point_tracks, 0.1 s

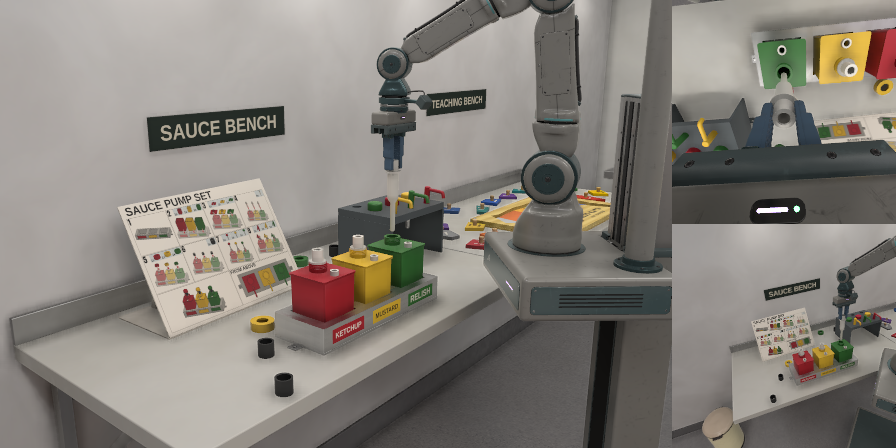R 132 -138 1473, 1 97 25, -66 19 -73, 23. Base. Camera 564, -1 -97 -25
0: (393.1, 110.2, 1.443)
1: (397.8, 161.8, 1.489)
2: (386.7, 164.2, 1.457)
base: (0.000, 0.000, 0.000)

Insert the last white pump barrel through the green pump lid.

0: (393.2, 112.1, 1.444)
1: (397.1, 163.8, 1.488)
2: (387.5, 165.9, 1.461)
